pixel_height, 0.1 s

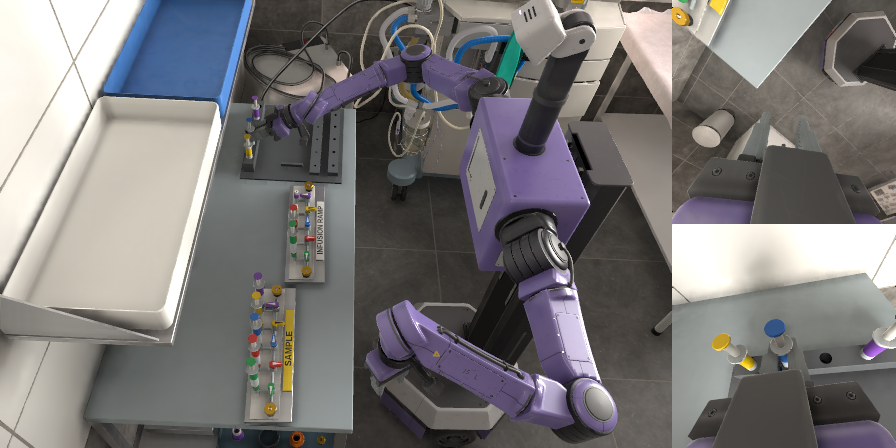R -210 1085 1213, -86 50 -2, -2 0 100, 15. L 139 998 423, 0 100 0, 86 0 52, 38. Camera 1159, 3 78 63, 100 -4 0

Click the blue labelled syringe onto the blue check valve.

R250126104500500500485 L387379162
